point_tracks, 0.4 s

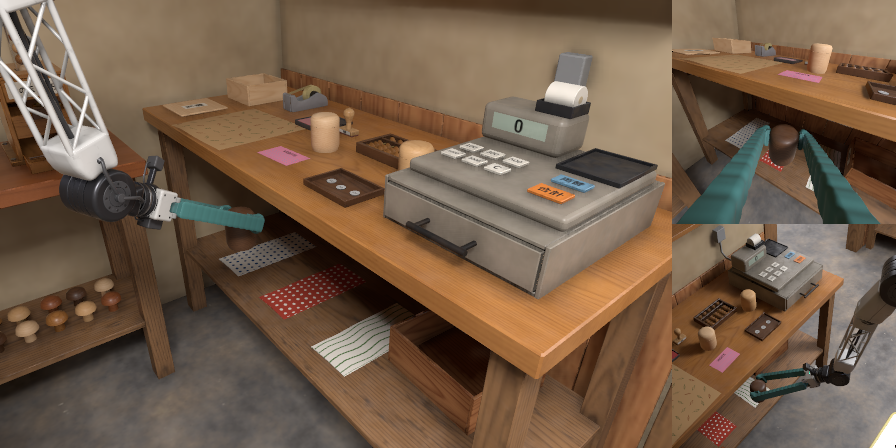R -242 -14 1207, 40 10 91, 88 24 -41, 73. Camera 1282, 0 -88 -47
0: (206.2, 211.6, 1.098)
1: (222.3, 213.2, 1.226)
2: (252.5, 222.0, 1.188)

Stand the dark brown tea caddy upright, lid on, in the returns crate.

0: (237.1, 226.7, 1.071)
1: (257.9, 227.7, 1.195)
2: (284.0, 237.8, 1.152)
